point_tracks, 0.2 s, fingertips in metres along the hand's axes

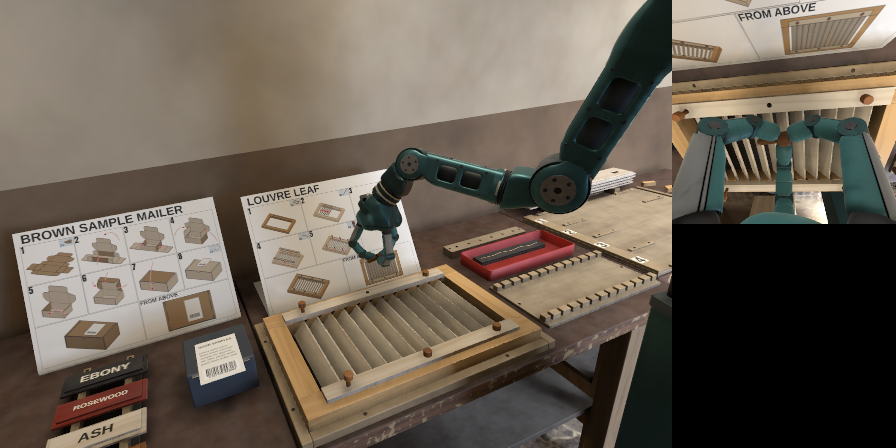R 97 87 936, 2 92 39, 97 7 -21, 11, tips 0 -14 134, 11 6 134, -12 7 135. Base. Camera 1369, -8 -92 -38
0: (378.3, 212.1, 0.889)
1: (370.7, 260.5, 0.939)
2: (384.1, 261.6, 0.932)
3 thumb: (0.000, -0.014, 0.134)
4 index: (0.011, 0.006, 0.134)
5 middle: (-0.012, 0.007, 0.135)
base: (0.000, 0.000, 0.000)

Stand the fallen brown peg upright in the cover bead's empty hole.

0: (382.2, 196.1, 0.873)
1: (370.7, 245.9, 0.920)
2: (379.6, 246.6, 0.921)
3 thumb: (0.000, -0.008, 0.131)
4 index: (0.003, 0.002, 0.128)
5 middle: (-0.002, 0.001, 0.127)
